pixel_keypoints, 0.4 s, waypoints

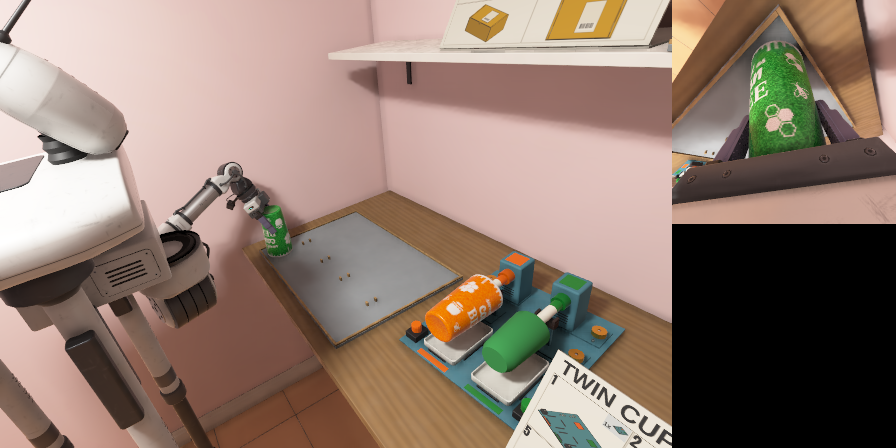R -213 -1 1307, 55 72 42, -5 -48 88, 81. Base. Camera 1508, -15 -87 -48

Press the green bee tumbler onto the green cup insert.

R418455475440506479441486473 B500500500
